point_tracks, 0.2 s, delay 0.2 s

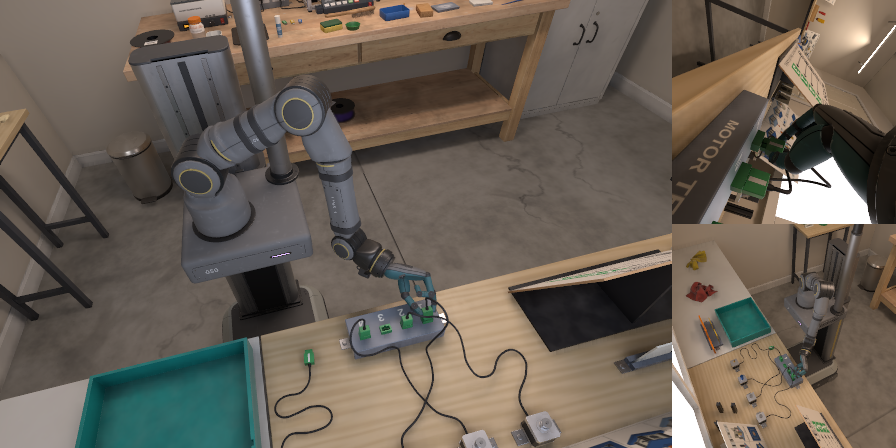R 189 178 795, 31 90 -30, 94 -33 -2, 7, tips 11 26 104, 13 53 106, 6 38 53. Base. Camera 783, -7 -68 -73
0: (404.3, 254.9, 0.831)
1: (419.0, 310.2, 0.796)
2: (431.3, 306.0, 0.795)
3: (0.011, 0.026, 0.104)
4: (0.013, 0.053, 0.106)
5: (0.006, 0.038, 0.053)
base: (0.000, 0.000, 0.000)

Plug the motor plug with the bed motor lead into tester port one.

0: (403.0, 255.4, 0.820)
1: (420.5, 310.6, 0.794)
2: (429.6, 307.3, 0.793)
3: (0.018, 0.046, 0.096)
4: (0.018, 0.030, 0.096)
